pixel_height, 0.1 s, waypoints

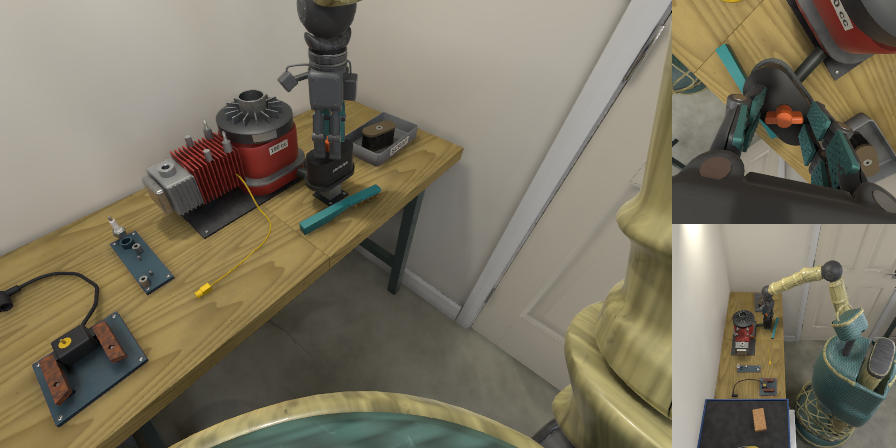R -12 359 572, 1 100 0, 15 0 99, 51. Base. Camera 502, 0 72 69, 100 0 0

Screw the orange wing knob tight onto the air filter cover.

R329140142499406500500 B500500499
